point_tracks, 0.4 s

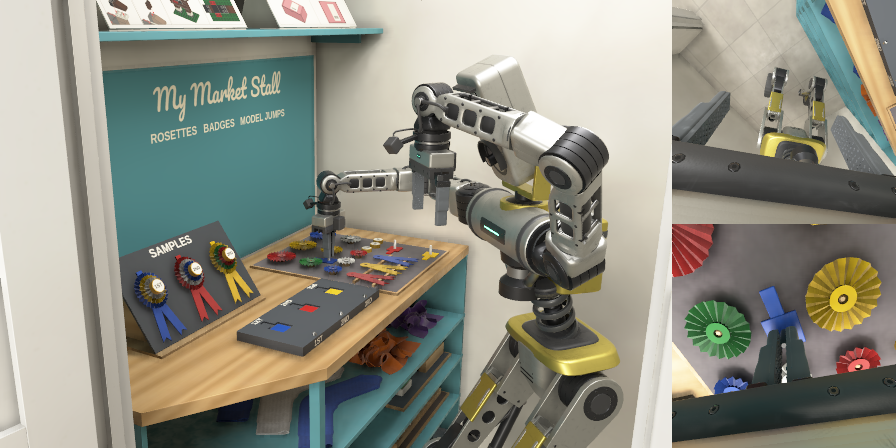R -21 84 2035, 0 96 27, 52 -23 82, 7. L 177 -25 1334, 0 96 28, -24 -27 93, 110. Base. Camera 1533, 0 -96 -27
0: (327.8, 212.0, 2.002)
1: (325.3, 253.1, 2.024)
2: (330.1, 250.7, 2.046)
10: (430.3, 147.2, 1.300)
11: (416.1, 201.6, 1.394)
12: (440.8, 218.7, 1.273)
base: (0.000, 0.000, 0.000)

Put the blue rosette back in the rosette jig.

0: (327.0, 198.8, 1.980)
1: (325.1, 240.3, 2.004)
2: (328.9, 238.5, 2.021)
10: (430.3, 147.2, 1.300)
11: (416.1, 201.5, 1.394)
12: (440.8, 218.7, 1.273)
